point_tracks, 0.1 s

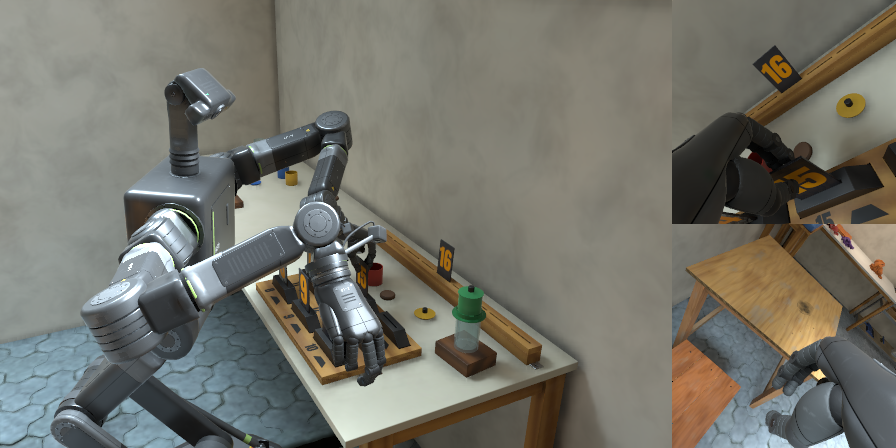R 36 217 907, 1 92 40, 50 34 -79, 23, tips 15 28 124, 23 65 125, 7 66 126, -10 40 66, -22 39 59. L 67 110 1559, 6 89 44, -85 28 -44, 5, tips 14 -36 125, 24 -55 125, 6 -57 125, -10 -43 56, -22 -42 51. Base. Camera 850, -1 -92 -40
0: (359.5, 298.1, 0.859)
1: (351.4, 359.9, 0.924)
2: (366.5, 374.9, 0.890)
3: (0.015, 0.028, 0.124)
4: (0.023, 0.065, 0.125)
5: (0.007, 0.066, 0.126)
6: (-0.010, 0.040, 0.066)
7: (-0.022, 0.039, 0.059)
10: (359.1, 224.3, 1.506)
11: (357.0, 267.1, 1.554)
12: (365.0, 264.1, 1.565)
13: (0.014, -0.036, 0.125)
14: (0.024, -0.055, 0.125)
15: (0.006, -0.057, 0.125)
16: (-0.010, -0.043, 0.056)
17: (-0.022, -0.042, 0.051)
base: (0.000, 0.000, 0.000)

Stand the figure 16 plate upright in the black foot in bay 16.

0: (359.4, 298.1, 0.859)
1: (351.3, 359.8, 0.924)
2: (366.4, 374.8, 0.890)
3: (0.015, 0.027, 0.124)
6: (-0.010, 0.040, 0.065)
7: (-0.021, 0.039, 0.059)
10: (360.3, 215.4, 1.498)
11: (355.6, 259.7, 1.543)
12: (368.9, 254.9, 1.561)
13: (0.015, -0.029, 0.125)
14: (0.024, -0.065, 0.125)
15: (0.006, -0.065, 0.125)
16: (-0.010, -0.042, 0.061)
17: (-0.022, -0.041, 0.053)
